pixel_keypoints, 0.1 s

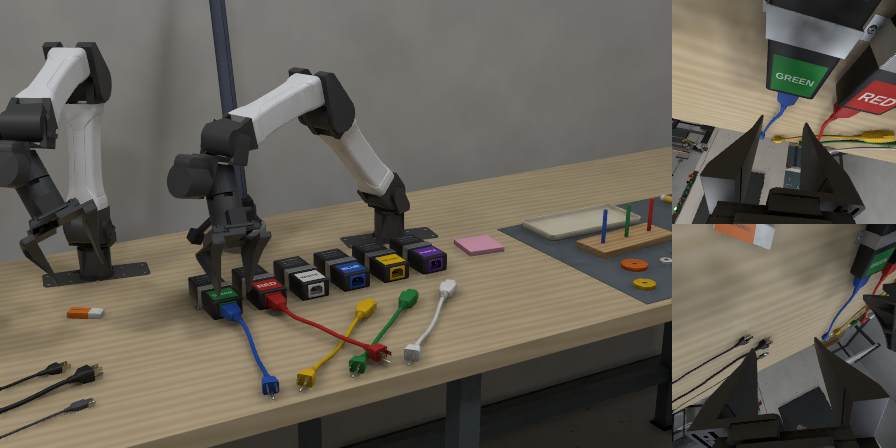R -418 72 1609, 50 86 -5, 83 -46 32, 75. L -174 106 1672, 22 96 -19, 89 -12 44, 52. Camera 719, -1 -94 -33

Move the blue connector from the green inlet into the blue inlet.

L381508502416603504377615505
